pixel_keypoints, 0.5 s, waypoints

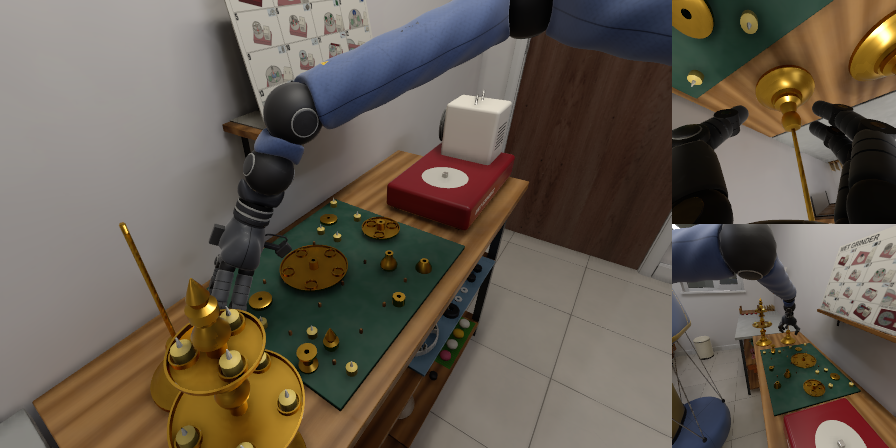R -210 150 631, -40 88 24, 31 38 -87, 83, tips 0 -59 177, 15 46 176, -15 47 176. Base. Camera 1373, -5 -82 -57

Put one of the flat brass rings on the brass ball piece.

R410520553389592528396624582t500521487i500489485m500488484 B500500500
